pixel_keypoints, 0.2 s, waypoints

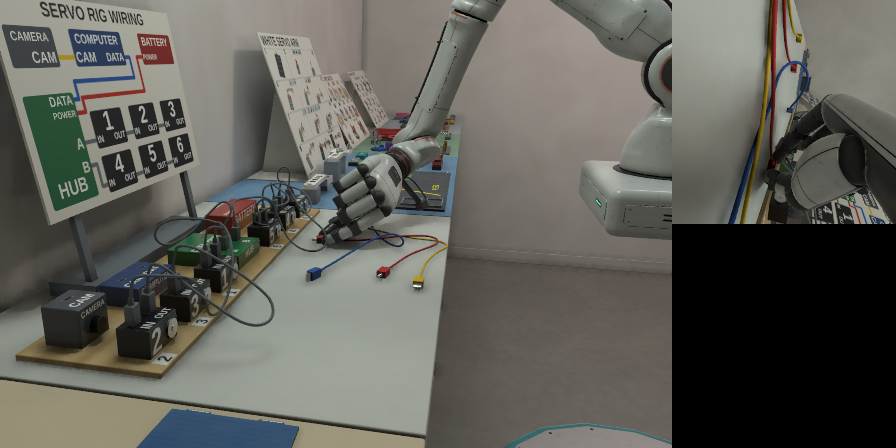R -16 13 1112, -85 52 -3, 15 18 -97, 0, tips 28 54 175, 31 86 179, 8 53 98, -14 52 85, -30 52 79. Base. Camera 344, 1 -96 -28

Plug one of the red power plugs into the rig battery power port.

R553455499498503500499506500t501509497i500493498r500499501l501500500 B500500500
